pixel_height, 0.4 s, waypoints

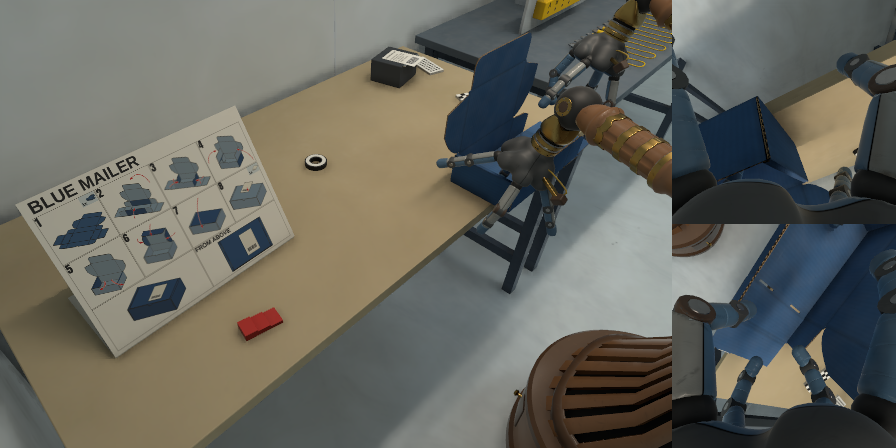R 566 615 1104, -38 92 -8, -59 -18 79, 70, tips 0 -60 179, 127 0 170, 0 30 179, -60 0 178. L 353 727 864, -34 93 15, -41 0 -91, 169, tips 0 95 179, 146 0 158, 0 -94 179, -146 0 158. Base. Camera 748, -1 68 74, 100 1 0

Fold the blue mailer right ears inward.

R561104138491532479499t500500500i500500500m500500500r500500500 L490206007500500500502t500500500i499500500m500498500r500500500 B500500500
